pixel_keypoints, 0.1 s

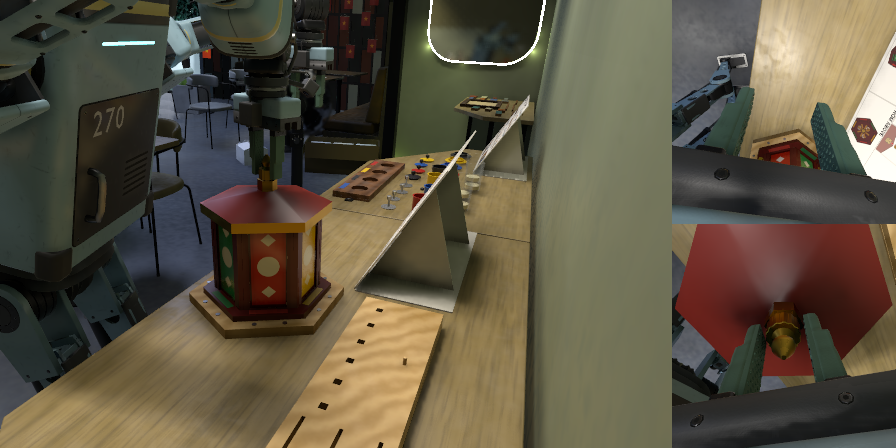R -117 -93 806, -5 93 36, 78 26 -58, 34. L -68 -295 1138, -4 93 38, 93 17 -33, 50. Base. Camera 468, 4 -93 -37

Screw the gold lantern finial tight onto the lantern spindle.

R430309502415415487446419516 L471235500 B500500500
